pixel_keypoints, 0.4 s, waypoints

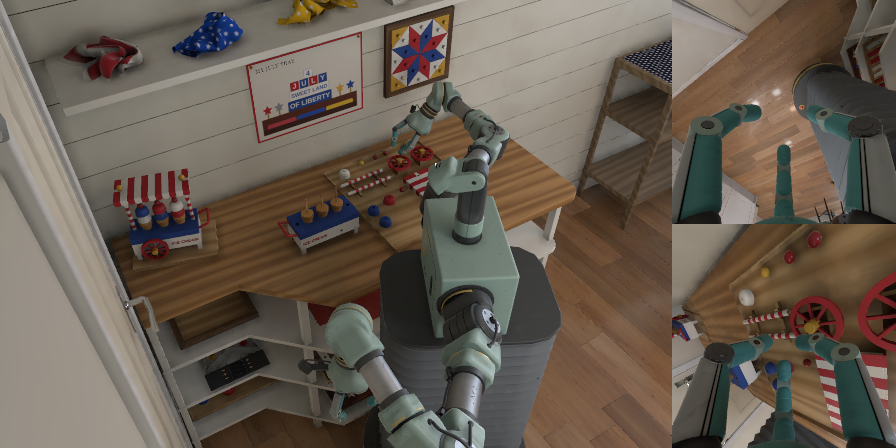R 226 -270 2145, -55 70 46, 79 61 3, 31, tips 0 -24 147, 20 12 147, -20 11 147. L 34 361 1248, 4 73 68, -45 -60 67, 60, tips 0 38 147, 33 -18 146, -33 -19 147. Base. Camera 1395, -4 -73 -68

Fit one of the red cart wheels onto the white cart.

R589356518559383503565392513t500500500i500500500m500500500 L514711500506736502526785498t500500499i500500500m500501500 B500500500
